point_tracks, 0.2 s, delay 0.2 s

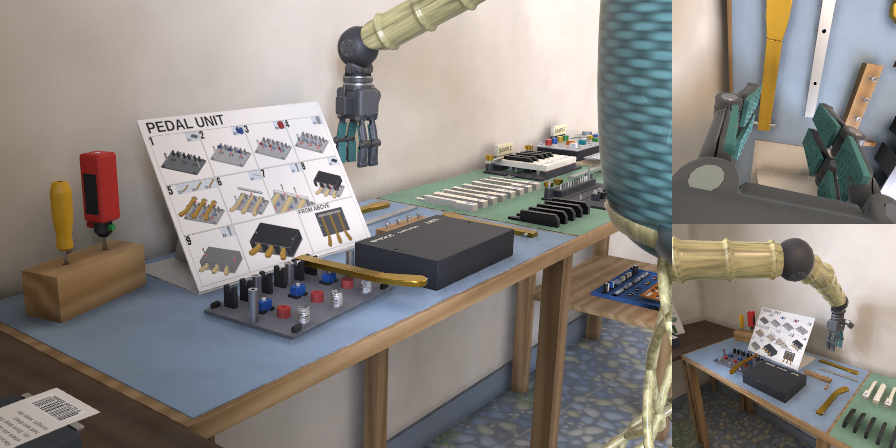R 45 -145 1711, -1 97 24, 65 19 -74, 56. Camera 432, 0 -97 -26
0: (356.5, 99.7, 1.682)
1: (344.2, 153.5, 1.739)
2: (367.7, 157.9, 1.682)

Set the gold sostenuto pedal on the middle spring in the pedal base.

0: (354.9, 126.3, 1.733)
1: (341.0, 177.8, 1.789)
2: (368.2, 182.6, 1.736)
